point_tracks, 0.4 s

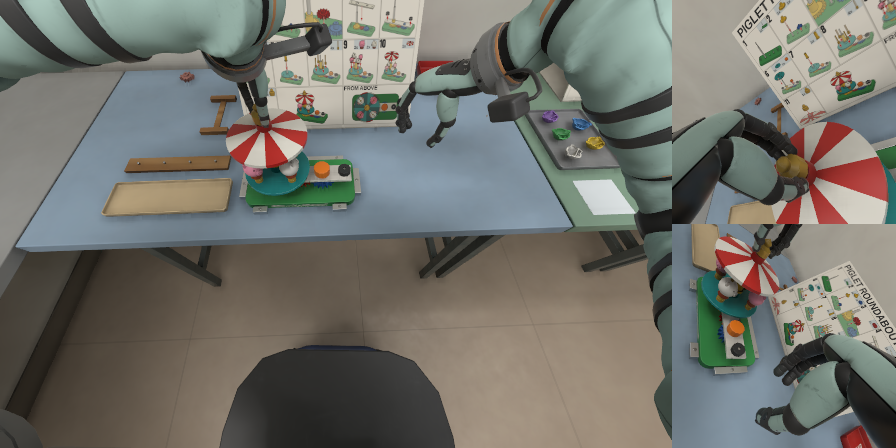R 127 -142 369, 0 47 88, -70 -63 34, 35, tips 12 15 105, 20 63 105, 5 63 105. L -120 -175 377, 0 47 88, 49 77 -41, 23, tips 13 -22 105, 20 -57 106, 6 -58 106. Base. Head 1 46. Camera 440, 0 -47 -88
0: (450.6, 42.8, 0.263)
1: (432.6, 140.4, 0.359)
2: (403.4, 122.3, 0.378)
3: (0.012, 0.015, 0.105)
4: (0.020, 0.063, 0.105)
5: (0.005, 0.063, 0.105)
10: (228.9, 18.7, 0.271)
11: (264.1, 120.0, 0.368)
12: (254.3, 104.1, 0.386)
13: (0.013, -0.022, 0.105)
14: (0.020, -0.057, 0.106)
15: (0.006, -0.058, 0.106)
base: (0.000, 0.000, 0.000)
head: (0.017, 0.803)

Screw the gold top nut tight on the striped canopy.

0: (450.8, 42.9, 0.263)
1: (432.7, 140.4, 0.360)
2: (403.5, 122.3, 0.378)
10: (229.6, 19.6, 0.271)
11: (258.7, 117.9, 0.371)
12: (260.9, 107.5, 0.383)
13: (0.014, -0.034, 0.101)
14: (0.019, -0.051, 0.104)
15: (0.005, -0.051, 0.103)
